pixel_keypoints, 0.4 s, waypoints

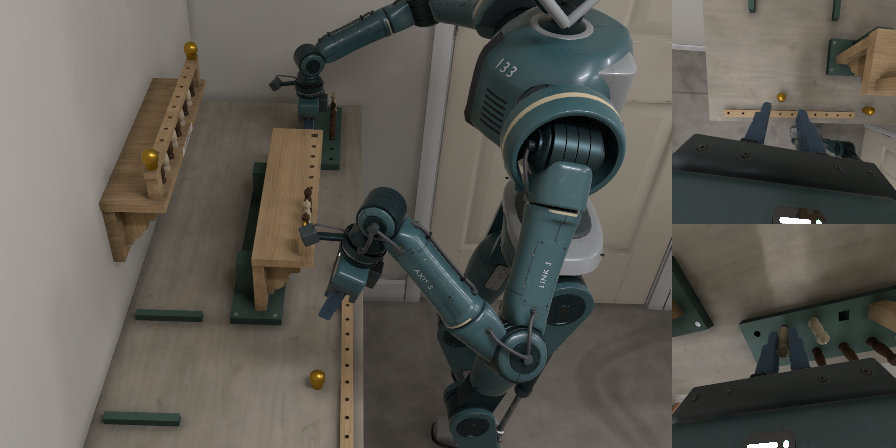R -66 -221 1874, -2 77 64, 3 -64 77, 14. L -10 125 1204, -36 67 65, 20 -62 76, 36. Base. Camera 1094, 2 -77 -64

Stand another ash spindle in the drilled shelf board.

R472249422472323428472316423 L521543500 B500500500
